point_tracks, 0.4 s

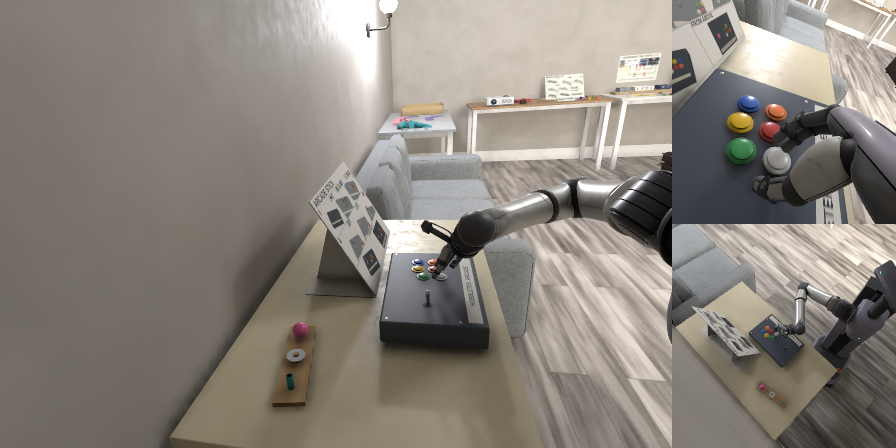R 245 109 917, -36 78 51, 47 -32 82, 38, tips 13 14 105, 20 64 105, 5 64 105, -8 34 55. Base. Camera 553, -9 -92 -37
0: (463.9, 229.9, 0.856)
1: (434.2, 273.7, 0.893)
2: (440.3, 263.6, 0.940)
3: (0.013, 0.014, 0.105)
4: (0.020, 0.064, 0.105)
5: (0.005, 0.064, 0.105)
6: (-0.008, 0.034, 0.055)
base: (0.000, 0.000, 0.000)

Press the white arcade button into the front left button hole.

0: (462.7, 237.6, 0.857)
1: (432.4, 280.7, 0.893)
2: (438.4, 270.6, 0.941)
